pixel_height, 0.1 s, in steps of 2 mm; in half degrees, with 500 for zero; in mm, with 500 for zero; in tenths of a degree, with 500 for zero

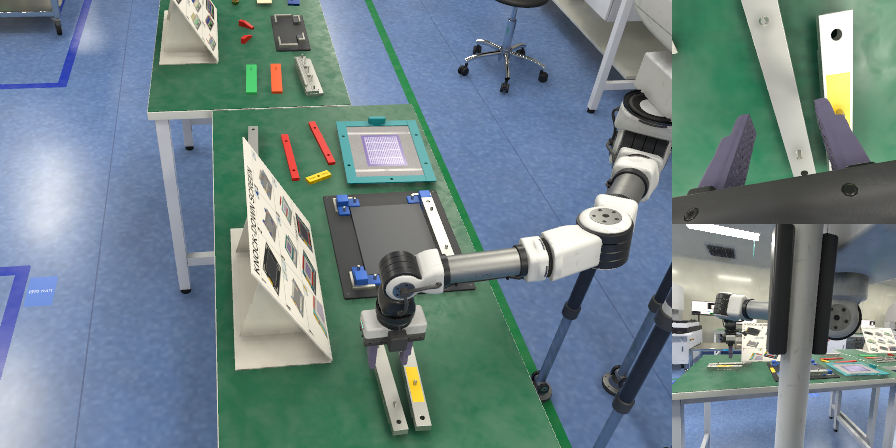R 144 1031 811, 0 100 0, 99 0 17, 50. Base. Camera 1905, 3 65 76, 100 -5 0

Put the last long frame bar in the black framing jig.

R386361433499499500497 B500500500
